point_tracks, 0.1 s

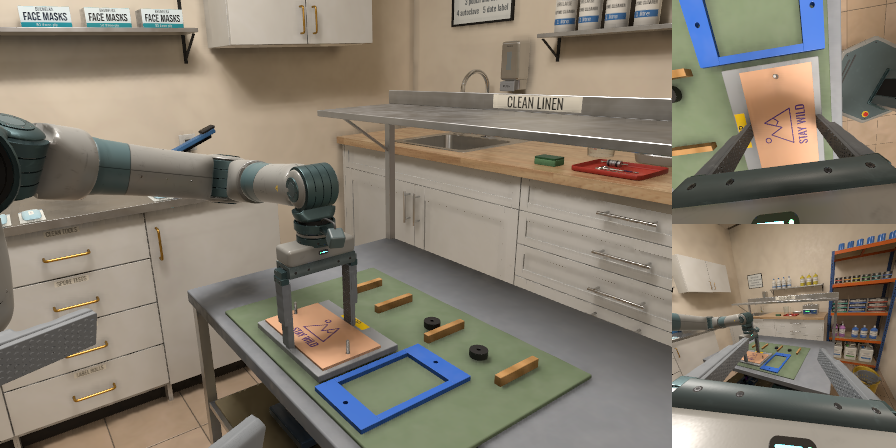R -107 91 291, 52 -20 83, 83 33 -44, 128. L -28 185 909, 4 95 30, -83 20 -51, 115. Base. Camera 479, -4 -95 -30
0: (-116.8, 530.9, 0.192)
1: (69.2, 328.2, 0.324)
2: (246.0, 451.9, 0.258)
10: (315.7, 264.4, 0.873)
11: (285.2, 339.2, 0.874)
12: (350.3, 316.3, 0.944)
base: (0.000, 0.000, 0.000)

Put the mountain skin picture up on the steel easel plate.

0: (-117.0, 530.7, 0.192)
1: (69.2, 328.3, 0.324)
2: (245.9, 451.9, 0.258)
10: (316.0, 264.2, 0.873)
11: (282.2, 340.1, 0.871)
12: (353.3, 315.0, 0.947)
base: (0.000, 0.000, -0.001)
